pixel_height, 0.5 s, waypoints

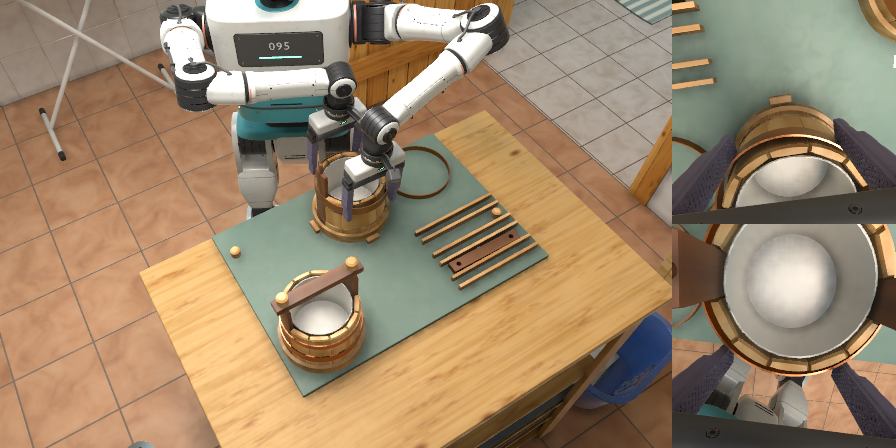R -29 1150 1026, -7 100 2, -86 -5 -51, 113. L 53 1155 886, -5 100 -1, -86 -5 -51, 113. Base. Camera 1282, -2 81 58, 100 2 0

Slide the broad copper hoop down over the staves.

R333163119490499490499 L365202128493500492499 B500500501
